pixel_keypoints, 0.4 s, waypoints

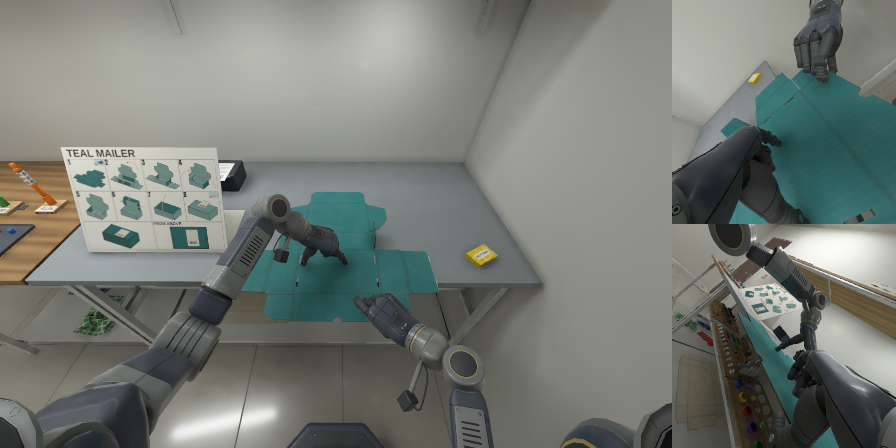R 74 222 620, -30 19 93, -67 -74 -7, 30, tips 16 16 107, 16 78 107, 6 44 75, -10 40 67, -21 39 60. L -32 109 717, 1 65 76, -100 3 -1, 74, tips 15 14 122, 15 -105 124, 6 -44 74, -10 -40 66, -22 -39 60. Base. Camera 1396, 0 -71 -71

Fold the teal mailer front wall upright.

R548595493536615482519591493t500500500i500499501m500500500r500501500l501500500 L486524518474561514501561515t501493502i500514503m500500500r500500501l501501500 B501500500
